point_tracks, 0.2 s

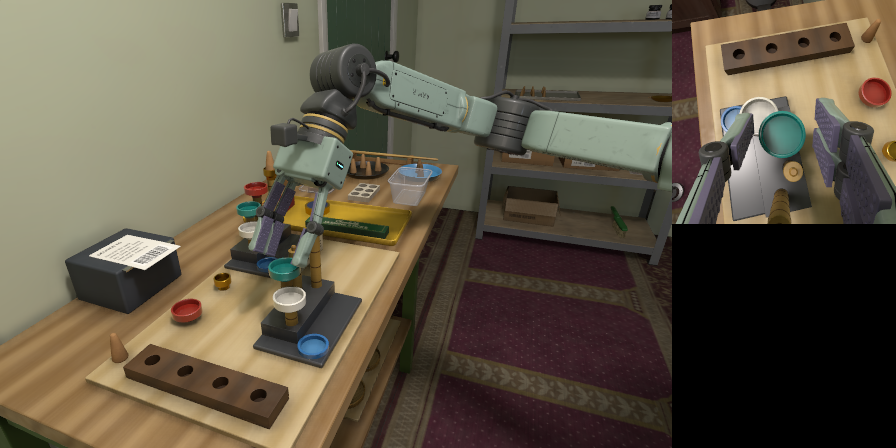R -68 29 555, -31 94 -9, -82 -22 52, 49. Camera 395, -3 -90 -43
0: (312.1, 159.7, 0.566)
1: (303.6, 252.7, 0.537)
2: (262.9, 239.2, 0.573)

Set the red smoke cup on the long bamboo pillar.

0: (296.8, 153.5, 0.561)
1: (282.1, 247.0, 0.531)
2: (243.7, 230.7, 0.575)
